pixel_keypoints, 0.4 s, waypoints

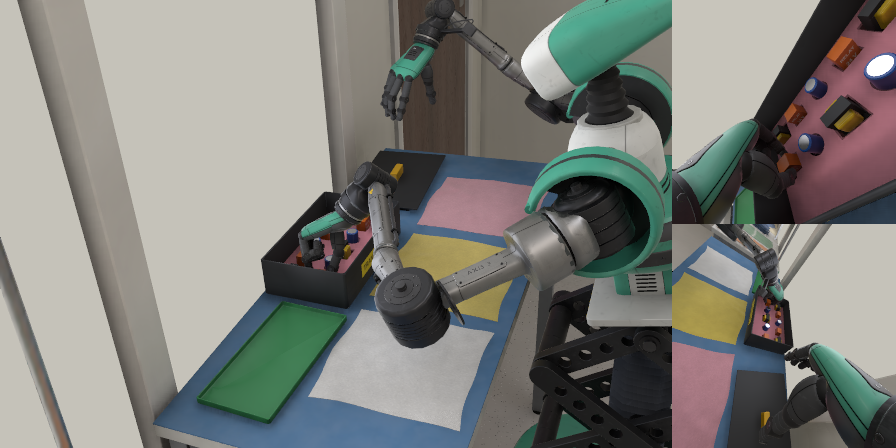R 179 -264 1720, 8 87 49, -74 38 -56, 96, tips 15 -12 123, 21 106 124, 4 106 125, -13 107 122, -28 104 102. L -33 98 1479, -7 98 16, 92 13 -36, 8, tips 16 -30 124, 15 -61 125, 6 -45 62, -10 -43 56, -22 -42 51. Base. Camera 849, -8 -87 -49

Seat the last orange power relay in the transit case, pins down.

R576248500 L487483500490576499474572501t501505500i500494500m500501501r500500500l500500500 B500500500
